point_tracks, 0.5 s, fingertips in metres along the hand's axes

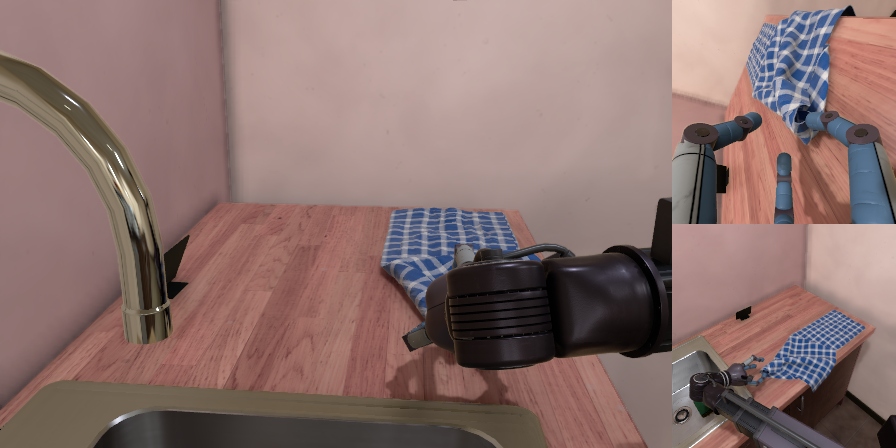R 134 96 705, 7 13 99, -2 99 -13, 55, tips 0 -36 146, 31 18 147, -31 18 146. Camera 369, -1 -95 -30
0: (473.4, 311.5, 0.587)
1: (457.8, 276.2, 0.710)
2: (457.9, 345.9, 0.701)
3 thumb: (0.000, -0.036, 0.146)
4 index: (0.031, 0.018, 0.147)
5 middle: (-0.031, 0.018, 0.146)

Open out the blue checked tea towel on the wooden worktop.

0: (476.8, 259.2, 0.571)
1: (460.3, 230.6, 0.694)
2: (460.3, 301.2, 0.685)
4 index: (0.031, 0.017, 0.147)
